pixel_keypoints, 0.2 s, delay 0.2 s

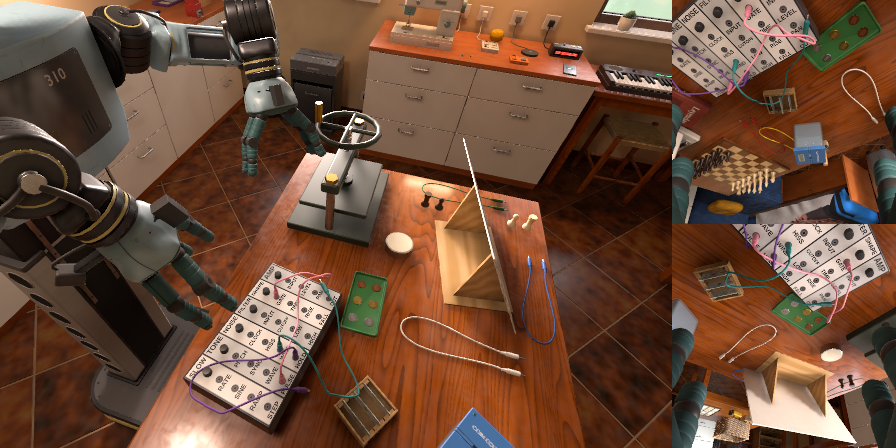R -171 64 444, 34 49 80, -45 -66 60, 103, tips 18 -60 133, 19 59 133, -19 59 133, -19 -59 133. L -95 -120 626, 17 90 40, 86 -33 38, 112, tips 18 66 131, 19 -66 131, -19 -66 131, -19 66 131. Base. Camera 1520, 5 -69 -72

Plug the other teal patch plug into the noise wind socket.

R291506500379628503358525497t500506499i500495498m500494498r500505498 L431296500476387497416414504t500488500i500512500m500512500r500488500 B500500500
